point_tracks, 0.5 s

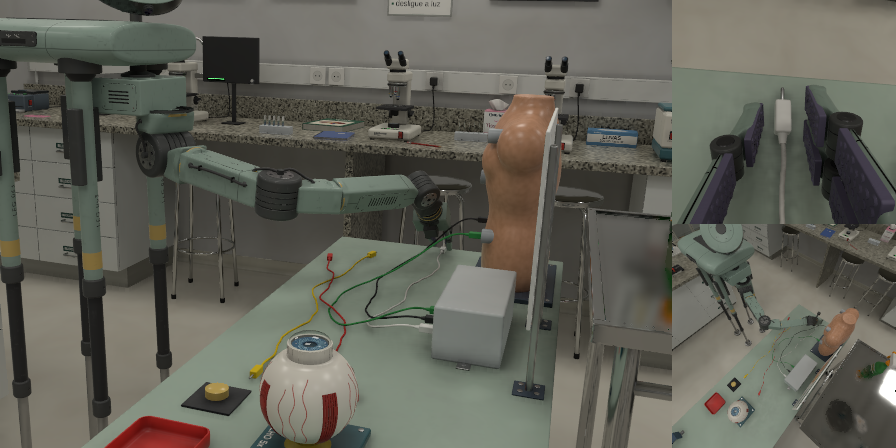R 274 43 1887, 31 50 81, 94 -4 -33, 29. Base. Camera 1294, 3 -97 -25
0: (430.9, 216.2, 1.789)
1: (430.8, 239.7, 1.895)
2: (449.4, 239.1, 1.878)
base: (0.000, 0.000, 0.000)

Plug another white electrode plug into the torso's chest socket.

0: (431.5, 220.5, 1.796)
1: (431.5, 243.6, 1.902)
2: (450.0, 243.0, 1.886)
